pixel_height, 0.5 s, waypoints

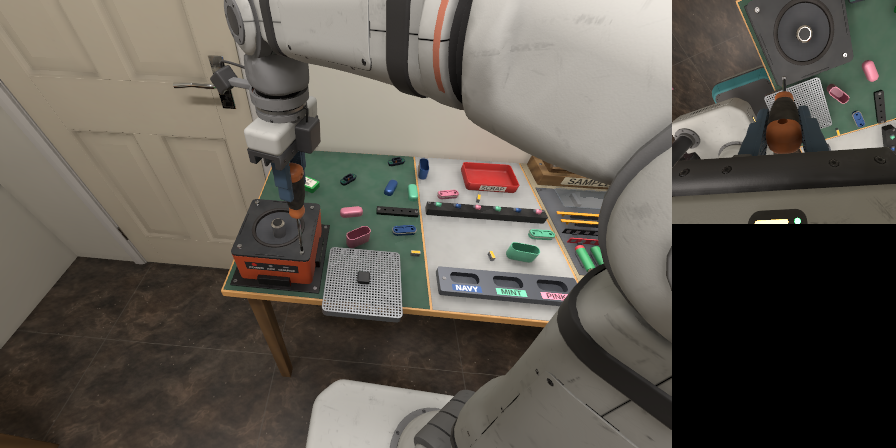R -67 308 359, 0 100 0, 38 0 93, 31. Base. Head 8 48. Camera 579, 0 74 67, 100 0 0

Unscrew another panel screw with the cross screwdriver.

R292188262500490500491 B500500500
